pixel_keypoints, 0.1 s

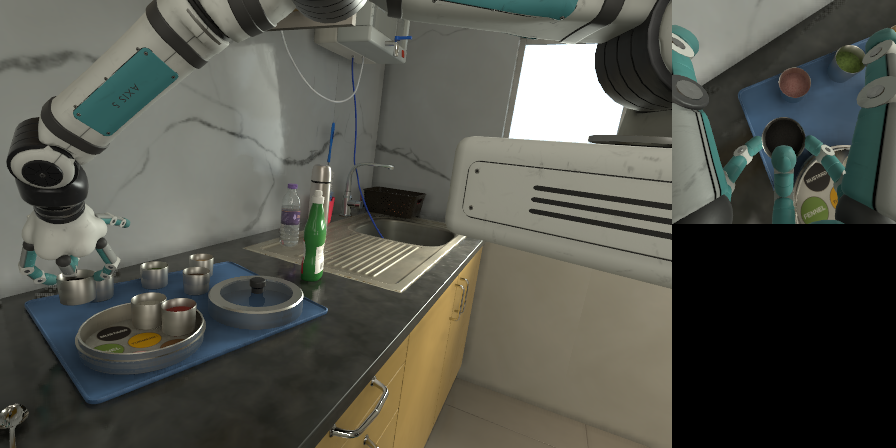R -441 79 658, -31 66 68, 76 60 -24, 99, tips 0 -118 127, 112 -36 130, 20 27 147, 12 -17 93, -34 -10 148. Base. Camera 1204, 9 -97 -22

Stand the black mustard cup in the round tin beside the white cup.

R237472463233517472269578470t500500501i500500500m493494497r500500501l509505497 B500500500
